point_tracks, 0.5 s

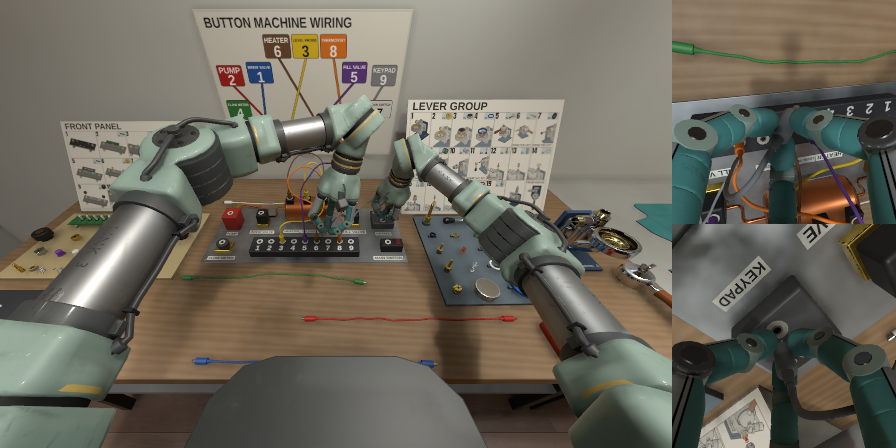R 154 -34 755, -9 55 83, -33 -80 50, 10, tips 0 -14 147, 10 6 148, -11 7 147. L -20 8 558, -25 80 54, -83 11 -55, 9, tips 0 13 144, 10 -7 145, -10 -7 145. Base. Head 0 42. Camera 549, 0 -73 -68
0: (394.5, 186.9, 0.655)
1: (385.4, 216.2, 0.747)
2: (381.4, 208.8, 0.762)
3: (0.000, -0.014, 0.147)
4: (0.010, 0.006, 0.148)
5: (-0.011, 0.007, 0.147)
10: (339.9, 180.7, 0.493)
11: (321.0, 227.3, 0.550)
12: (331.5, 225.8, 0.566)
13: (0.000, 0.013, 0.144)
14: (0.010, -0.007, 0.145)
15: (-0.010, -0.007, 0.145)
base: (0.000, 0.000, 0.000)
head: (-0.001, 0.741)

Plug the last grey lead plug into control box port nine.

0: (393.6, 186.9, 0.660)
1: (384.7, 215.4, 0.753)
2: (381.9, 210.5, 0.763)
3: (0.000, -0.013, 0.146)
4: (0.008, 0.004, 0.146)
5: (-0.008, 0.004, 0.145)
10: (339.8, 180.7, 0.494)
11: (322.6, 227.0, 0.553)
12: (329.8, 226.0, 0.564)
13: (0.000, 0.010, 0.142)
14: (-0.006, -0.003, 0.136)
15: (0.006, -0.004, 0.136)
